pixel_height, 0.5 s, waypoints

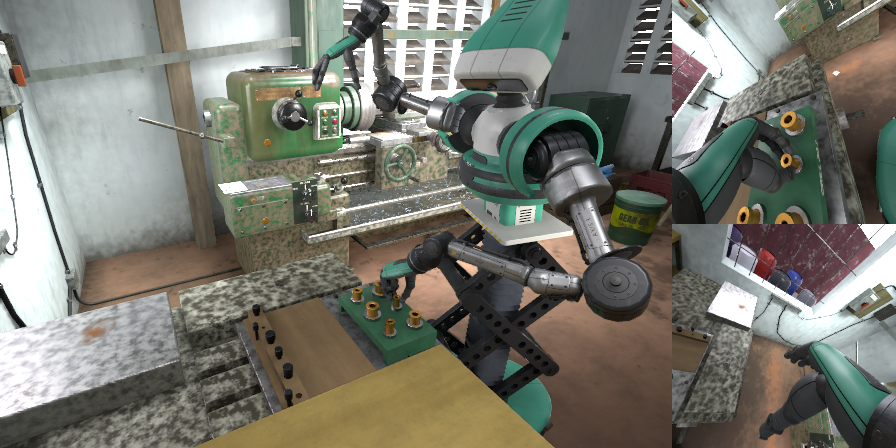R 4 97 1168, 0 100 0, -99 0 -11, 96, tips 15 -12 123, 21 106 124, 4 106 125, -13 107 122, -28 104 102. L 159 599 846, 0 100 0, 78 0 -63, 14, tips 15 -32 124, 24 -60 125, 6 -61 125, -11 -42 56, -22 -42 51. Base. Camera 683, 0 42 91, 100 1 0

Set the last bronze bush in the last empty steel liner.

R336085586 L397289104500500500508t500503500i500496500m500496500r500500500l501501500 B500500500
